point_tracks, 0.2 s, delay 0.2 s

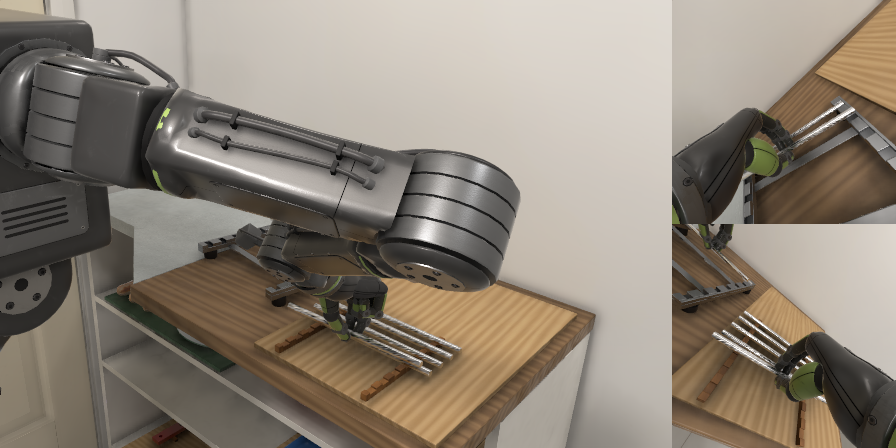R 19 151 904, 7 87 49, 65 -41 64, 4, tips 15 38 123, 23 57 125, 7 57 124, -10 43 56, -22 42 51. L -57 21 1221, 3 91 42, -77 29 -57, 4, tips 15 -39 123, 24 -58 125, 6 -58 124, -10 -42 56, -22 -41 52. Base. Camera 524, 4 -93 -37
0: (342.5, 257.5, 0.846)
1: (342.7, 333.1, 0.897)
2: (353.5, 324.2, 0.912)
3: (0.015, 0.038, 0.123)
4: (0.023, 0.057, 0.125)
5: (0.007, 0.057, 0.124)
6: (-0.010, 0.043, 0.056)
7: (-0.022, 0.042, 0.051)
10: (302.5, 175.4, 1.171)
11: (300.5, 235.9, 1.215)
12: (310.5, 232.2, 1.228)
13: (0.015, -0.039, 0.123)
14: (0.024, -0.058, 0.125)
15: (0.006, -0.058, 0.124)
16: (-0.010, -0.042, 0.056)
17: (-0.022, -0.041, 0.052)
base: (0.000, 0.000, 0.000)

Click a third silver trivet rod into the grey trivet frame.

0: (342.4, 257.3, 0.846)
1: (343.6, 332.1, 0.898)
2: (352.5, 324.8, 0.910)
3: (0.017, 0.055, 0.116)
4: (0.021, 0.047, 0.122)
5: (0.006, 0.049, 0.120)
6: (-0.011, 0.043, 0.056)
10: (301.5, 182.5, 1.177)
11: (300.4, 242.1, 1.221)
12: (308.7, 239.0, 1.233)
13: (0.017, -0.057, 0.116)
14: (0.022, -0.048, 0.121)
15: (0.006, -0.049, 0.121)
16: (-0.010, -0.044, 0.056)
17: (-0.021, -0.041, 0.051)
